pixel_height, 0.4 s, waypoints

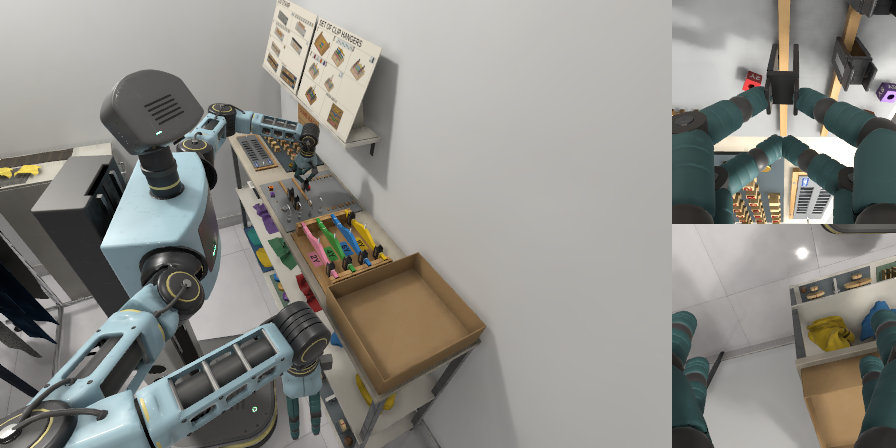R -20 659 245, 0 100 0, -20 0 98, 112, tips 19 -66 131, 19 66 131, -19 66 131, -19 -66 131. L -80 776 1138, -12 97 23, -89 0 -46, 13, tips 19 13 129, 19 -16 131, -19 -5 127, -19 3 126. Base. Camera 874, 5 67 74, 100 -7 0

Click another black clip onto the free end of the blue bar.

R300391215500500500500 L308175145500501500487t499461469i500553441m500541454r500460455 B500500500
